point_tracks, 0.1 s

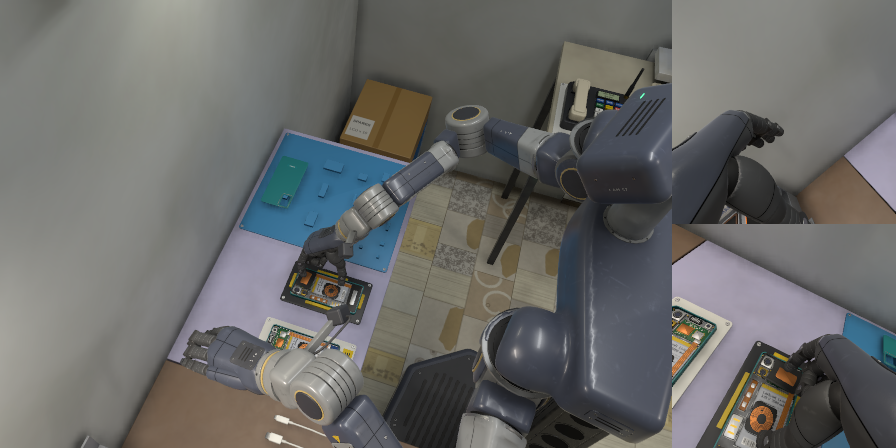R -30 114 1306, 2 78 63, -94 -19 27, 49, tips 15 3 125, 15 90 125, 6 44 75, -10 40 66, -22 39 60. L -153 206 900, -26 42 87, 84 55 -1, 96, tips 15 12 123, 21 -106 124, 4 -106 125, -12 -107 122, -28 -104 102. Base. Camera 2029, 4 -55 -84
0: (319.0, 232.9, 1.231)
1: (335.9, 278.8, 1.297)
2: (306.4, 271.9, 1.316)
3: (0.015, 0.003, 0.125)
4: (0.015, 0.090, 0.125)
5: (0.006, 0.044, 0.075)
6: (-0.010, 0.040, 0.066)
7: (-0.022, 0.039, 0.060)
10: (243.5, 340.7, 0.796)
11: (265.4, 381.8, 0.899)
12: (200.7, 339.3, 0.900)
13: (0.015, 0.012, 0.123)
14: (0.021, -0.106, 0.124)
15: (0.004, -0.106, 0.125)
16: (-0.012, -0.107, 0.122)
17: (-0.028, -0.104, 0.102)
base: (0.000, 0.000, 0.000)

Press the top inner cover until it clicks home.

0: (317.5, 226.0, 1.238)
1: (334.4, 272.0, 1.303)
2: (305.0, 265.2, 1.322)
3: (0.015, 0.003, 0.124)
7: (-0.021, 0.039, 0.060)
10: (243.6, 340.4, 0.796)
11: (265.5, 381.6, 0.899)
12: (200.9, 339.2, 0.901)
